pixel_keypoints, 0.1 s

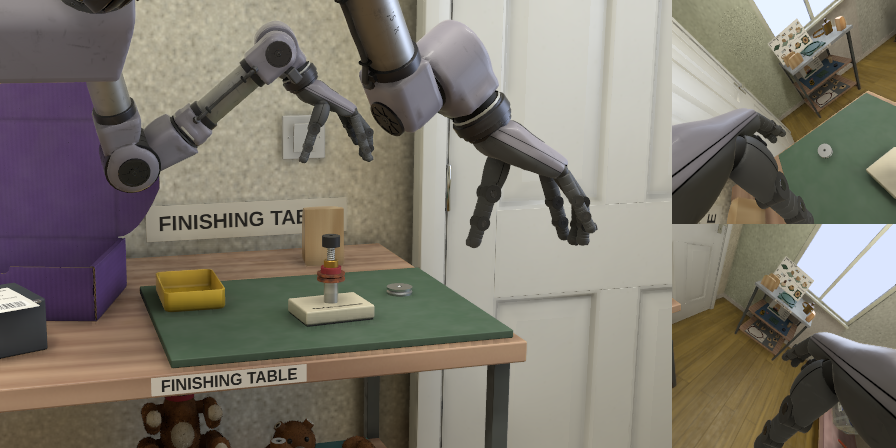R 212 12 1209, 0 98 20, 96 -5 28, 96, tips 15 -12 123, 26 105 124, 5 106 125, -16 106 122, -40 102 103. L 0 -122 1892, 0 98 20, -96 5 -28, 96, tips 15 12 123, 26 -105 124, 5 -106 125, -16 -106 122, -40 -102 103. Base. Camera 524, 0 -98 -20

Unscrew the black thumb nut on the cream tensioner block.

R688357499 L499295500 B509446499
